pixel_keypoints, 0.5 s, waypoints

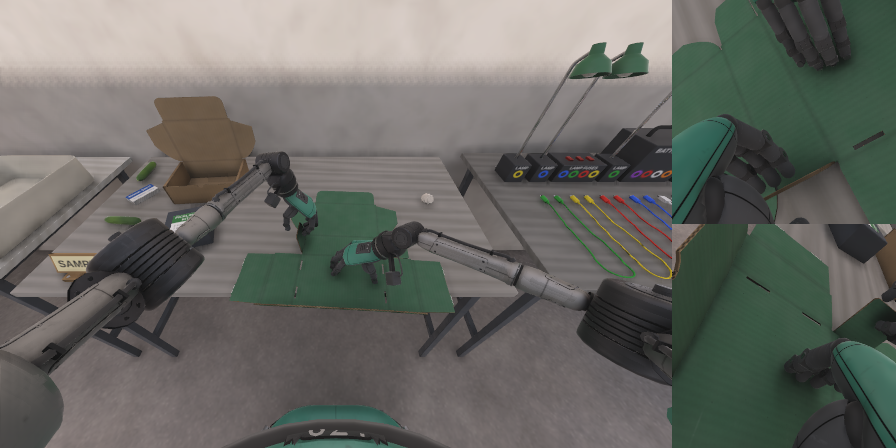R 51 146 664, -1 68 74, -97 -19 16, 96, tips 15 -12 123, 21 106 124, 4 106 126, -13 107 122, -28 104 102. L -118 16 710, -34 66 67, -94 -21 -27, 35, tips 15 -22 124, 21 -72 125, 4 -72 125, -12 -72 122, -27 -74 109. Base. Head 0 43. Camera 1376, 0 -69 -72

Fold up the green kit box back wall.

R518543519537587509497575516t500500500i500500500m497505499r500500500 L471462508454502509469507505t500500500i500500500m500500500r500500500l500500500 B500500500
